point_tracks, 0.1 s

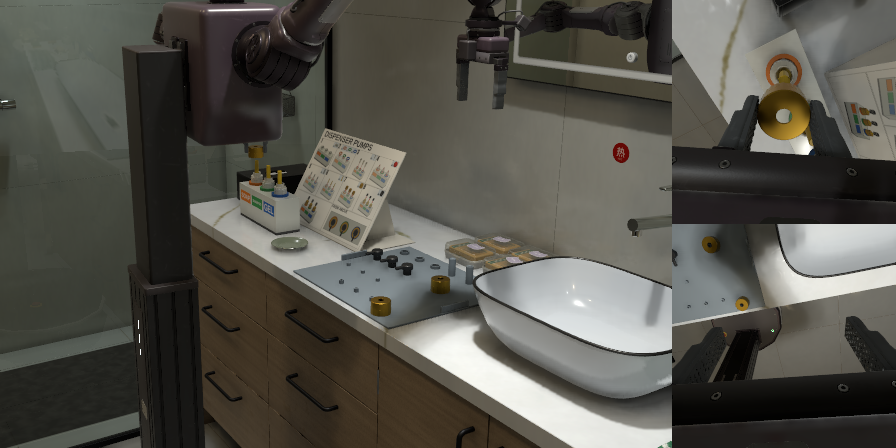R 282 -247 1658, 0 96 29, 44 26 -86, 110. L -242 -229 2548, 0 89 46, 100 0 1, 45. Base. Camera 746, 0 -96 -29
0: (481.9, 35.3, 1.623)
1: (460.0, 93.3, 1.714)
2: (498.6, 102.3, 1.602)
10: (253.2, 109.6, 2.493)
11: (265.6, 147.3, 2.548)
12: (244.1, 147.3, 2.548)
base: (0.000, 0.000, 0.000)

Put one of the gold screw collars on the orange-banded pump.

10: (253.4, 112.0, 2.512)
11: (264.7, 149.4, 2.567)
12: (245.3, 149.4, 2.567)
